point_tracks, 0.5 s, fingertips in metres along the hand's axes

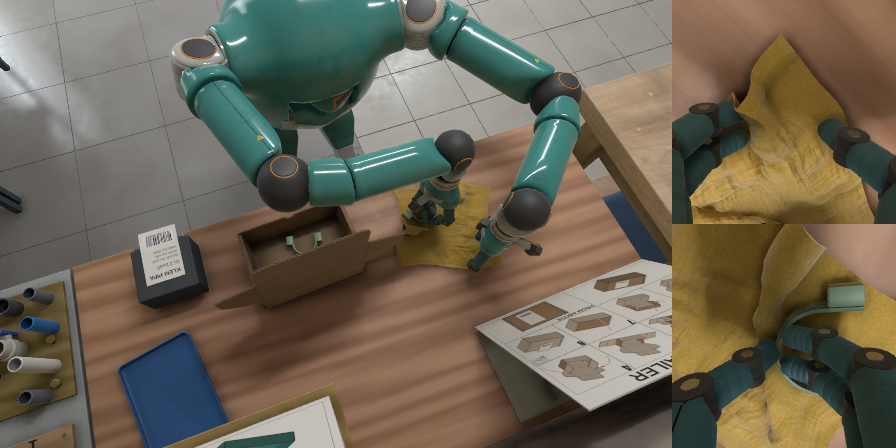R 216 -18 914, 4 47 88, -64 -66 38, 0, tips 0 -11 146, 12 7 145, -12 4 144. L 315 59 891, -1 35 94, -52 80 -31, 48, tips 0 32 145, 12 -32 146, -12 -33 146. Base. Camera 1646, 1 -36 -93
0: (440.4, 185.8, 0.808)
1: (433.5, 218.1, 0.910)
2: (427.0, 212.3, 0.917)
3 thumb: (0.000, -0.011, 0.146)
4 index: (0.012, 0.007, 0.145)
5 middle: (-0.012, 0.004, 0.144)
10: (498.7, 231.7, 0.779)
11: (471.1, 262.5, 0.881)
12: (483.7, 237.3, 0.902)
13 thumb: (0.000, 0.032, 0.145)
14 index: (0.012, -0.032, 0.146)
15 middle: (-0.012, -0.033, 0.146)
base: (0.000, 0.000, 0.000)

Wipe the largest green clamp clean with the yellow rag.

0: (416.3, 162.2, 0.835)
1: (412.0, 196.1, 0.937)
2: (405.8, 190.6, 0.944)
3 thumb: (0.000, 0.013, 0.133)
4 index: (0.012, -0.008, 0.138)
5 middle: (-0.012, -0.009, 0.138)
10: (497.8, 234.3, 0.792)
11: (470.1, 265.0, 0.893)
12: (482.7, 239.4, 0.915)
13 thumb: (0.000, 0.034, 0.146)
14 index: (0.012, -0.032, 0.147)
15 middle: (-0.012, -0.032, 0.147)
